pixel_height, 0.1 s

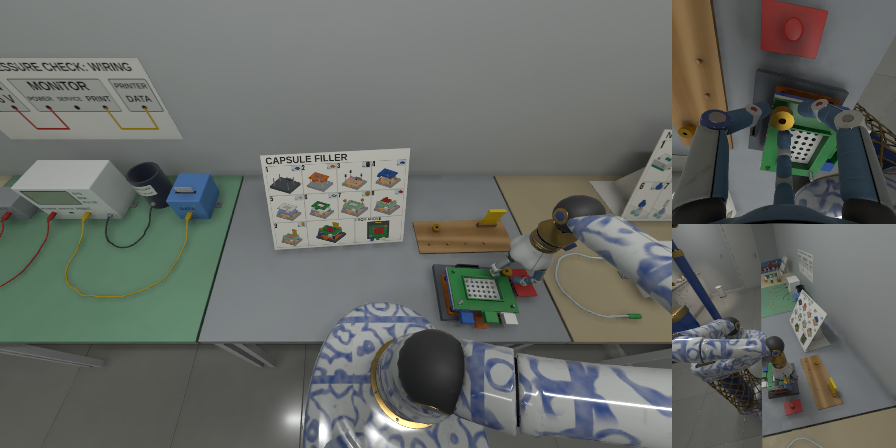R 456 646 298, 0 100 0, -35 0 -94, 37, tips 0 -27 147, 23 13 146, -23 13 147. Base. Head 0 55. Camera 751, 0 82 57, 100 0 0

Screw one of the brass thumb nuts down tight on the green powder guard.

R506270104500500500491t500505500i496498500m505497499 B500500500
